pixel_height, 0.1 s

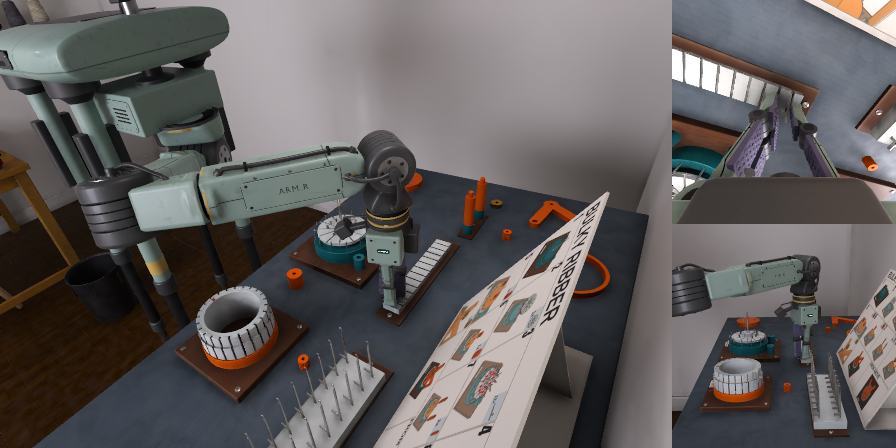R 41 480 495, 0 100 0, -29 0 -96, 14. Base. Camera 516, -6 55 83, 99 11 0

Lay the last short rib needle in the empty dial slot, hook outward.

R390291035500482500499 B500500500
